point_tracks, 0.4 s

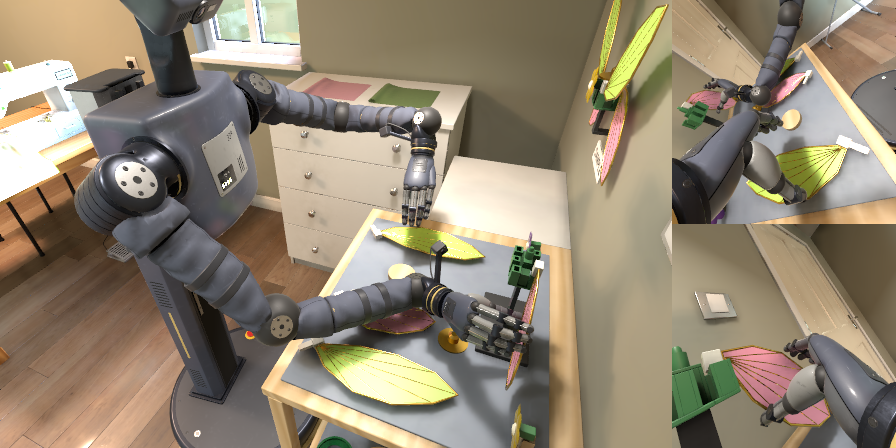R 318 171 665, 91 23 -34, -35 -2 -94, 96, tips 15 -12 123, 21 103 125, 4 103 125, -13 104 122, -28 99 105. L 193 -41 1008, 3 81 58, 26 -57 78, 96, tips 15 12 122, 21 -106 123, 4 -107 124, -12 -109 120, -28 -105 102. Base. Camera 1500, -4 -80 -60
0: (449.1, 301.2, 0.706)
1: (516.5, 315.6, 0.719)
2: (523.3, 330.5, 0.610)
3: (0.015, -0.012, 0.123)
4: (0.021, 0.103, 0.125)
5: (0.004, 0.103, 0.125)
6: (-0.013, 0.104, 0.122)
7: (-0.028, 0.099, 0.105)
10: (412.9, 165.9, 0.938)
11: (411.5, 195.7, 1.053)
12: (406.5, 219.8, 0.963)
13: (0.015, 0.012, 0.122)
14: (0.021, -0.106, 0.123)
15: (0.004, -0.107, 0.124)
16: (-0.012, -0.109, 0.120)
17: (-0.028, -0.105, 0.102)
base: (0.000, 0.000, 0.000)

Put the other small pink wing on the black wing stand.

0: (431.7, 302.6, 0.687)
1: (492.8, 316.3, 0.724)
2: (511.6, 325.4, 0.610)
3: (0.015, -0.015, 0.122)
4: (0.021, 0.108, 0.123)
5: (0.004, 0.108, 0.124)
6: (-0.013, 0.109, 0.121)
7: (-0.029, 0.107, 0.101)
10: (412.7, 166.0, 0.937)
11: (411.3, 195.8, 1.052)
12: (406.3, 219.8, 0.962)
13: (0.015, 0.008, 0.123)
14: (0.021, -0.104, 0.124)
15: (0.004, -0.106, 0.124)
17: (-0.028, -0.107, 0.100)
